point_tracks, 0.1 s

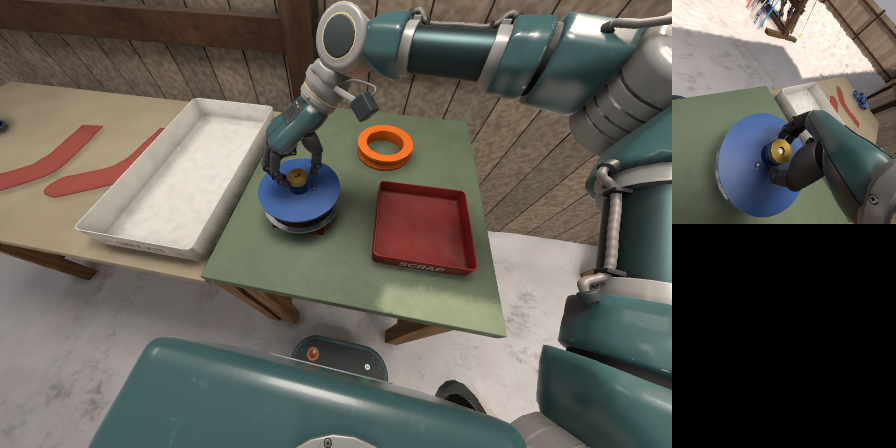R -75 -99 442, 0 52 86, -94 29 -18, 46, tips 15 16 124, 23 77 126, 6 77 125, -10 41 65, -22 40 58. Base. Camera 1289, 0 -52 -85
0: (285.7, 117.1, 0.340)
1: (312.9, 169.0, 0.448)
2: (280.7, 177.4, 0.437)
3: (0.015, 0.016, 0.124)
4: (0.023, 0.077, 0.126)
5: (0.006, 0.077, 0.125)
6: (-0.010, 0.041, 0.065)
7: (-0.022, 0.040, 0.058)
base: (0.000, 0.000, 0.000)

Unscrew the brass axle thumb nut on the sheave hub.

0: (285.3, 117.8, 0.338)
1: (312.7, 175.2, 0.440)
2: (280.3, 172.1, 0.443)
3: (0.015, 0.017, 0.124)
4: (0.024, 0.078, 0.125)
5: (0.006, 0.077, 0.126)
6: (-0.010, 0.041, 0.066)
